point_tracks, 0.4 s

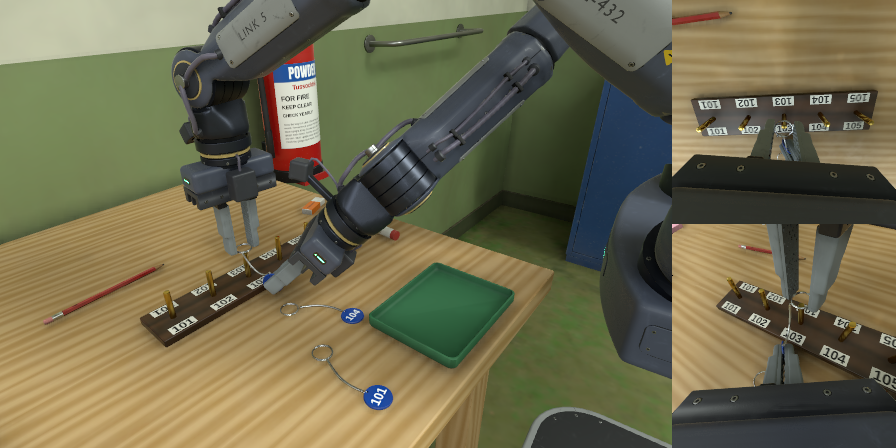R -83 80 582, -69 60 41, 17 -42 89, 2. L -134 24 596, 5 89 45, 77 -32 54, 24. Camera 351, -5 -89 -45
0: (334.9, 229.8, 0.533)
1: (272.6, 285.2, 0.572)
2: (277.3, 276.6, 0.591)
10: (225.9, 158.7, 0.542)
11: (254.0, 234.8, 0.608)
12: (226.1, 245.5, 0.584)

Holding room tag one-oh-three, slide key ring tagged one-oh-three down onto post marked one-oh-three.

0: (334.9, 229.8, 0.532)
1: (272.8, 284.8, 0.573)
2: (277.1, 277.1, 0.590)
10: (229.0, 174.5, 0.552)
11: (254.6, 248.4, 0.616)
12: (230.9, 257.9, 0.595)
